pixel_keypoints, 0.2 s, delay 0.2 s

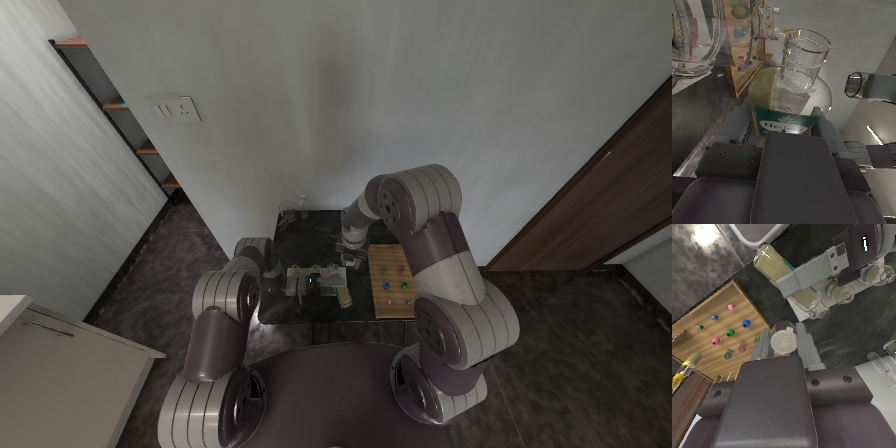R 50 128 748, 0 65 76, -95 -25 20, 34. L 19 227 804, 100 4 0, 2 -58 -81, 79. Base. Head -6 49. Camera 892, 0 -66 -75

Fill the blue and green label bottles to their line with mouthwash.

R516523500517556504511554495 L477591502512586508510599497 B500500500
